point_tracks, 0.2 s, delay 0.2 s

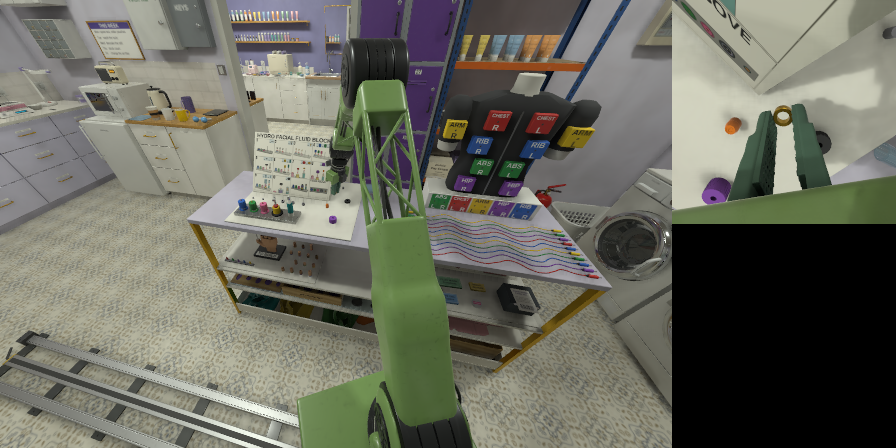R -5 -149 1107, -10 70 71, 67 -48 57, 17. Base. Head -16 40. Camera 1495, 0 -77 -64
0: (336.6, 171.9, 1.021)
1: (331.4, 194.3, 1.096)
2: (336.5, 191.3, 1.117)
base: (0.000, 0.000, 0.000)
head: (-0.273, 0.697)

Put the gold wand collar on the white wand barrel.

0: (323.9, 169.9, 0.970)
1: (319.9, 192.6, 1.051)
2: (326.1, 190.6, 1.064)
head: (-0.274, 0.697)
